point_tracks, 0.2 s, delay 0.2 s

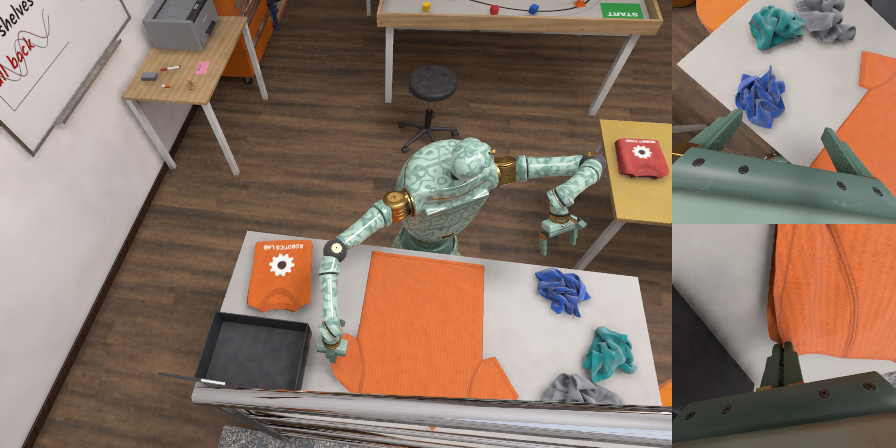R -11 528 1685, 3 73 68, 98 12 -17, 3. L 824 84 1602, 22 84 50, -94 31 -11, 110. Base. Camera 1766, -9 -53 -85
0: (330.9, 341.4, 1.603)
1: (329.2, 357.8, 1.687)
2: (335.0, 358.8, 1.683)
10: (558.4, 218.2, 1.543)
11: (541.5, 251.1, 1.595)
12: (572.7, 240.0, 1.609)
base: (0.000, 0.000, 0.000)

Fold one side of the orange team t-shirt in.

0: (332.4, 340.8, 1.590)
1: (330.7, 357.3, 1.674)
2: (336.4, 358.3, 1.670)
10: (558.5, 218.3, 1.543)
11: (541.6, 251.2, 1.596)
12: (572.8, 240.0, 1.610)
